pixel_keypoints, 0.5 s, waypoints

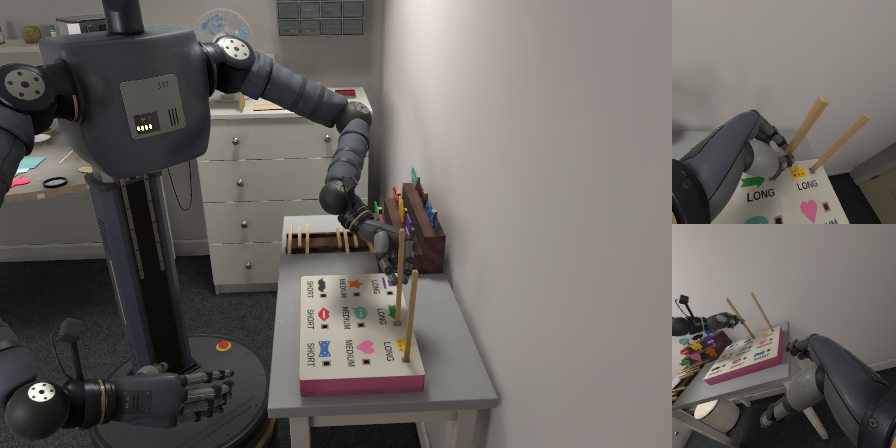R -224 234 844, 30 2 95, 95 5 -30, 96, tips 15 -12 123, 21 106 124, 4 106 125, -13 107 122, -28 104 102. L 123 105 1040, 9 89 -46, -99 5 -10, 0, tips 15 -37 124, 16 -56 125, 7 -45 63, -10 -43 56, -22 -42 50. Base. Camera 719, -1 -89 -46

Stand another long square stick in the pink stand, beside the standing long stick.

R309752500 L553506506557588506567587506t503488497i502511496m500500500r500501500l501501501 B500500500
